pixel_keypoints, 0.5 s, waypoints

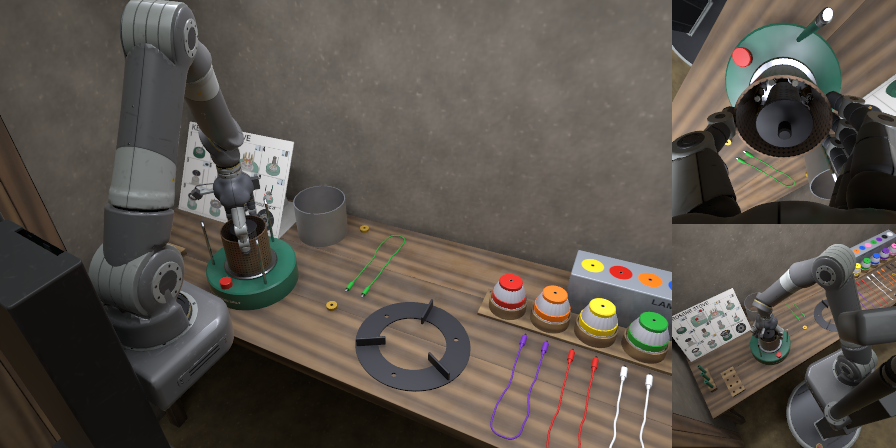R -244 17 1373, 8 81 58, -20 -56 80, 117, tips 0 -73 176, 30 61 178, 0 68 178, -30 62 179. Base. Camera 1764, -8 -81 -58

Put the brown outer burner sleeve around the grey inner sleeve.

R398451500409535492406484507t500488500i500518500m500514500r500518500 B500500500
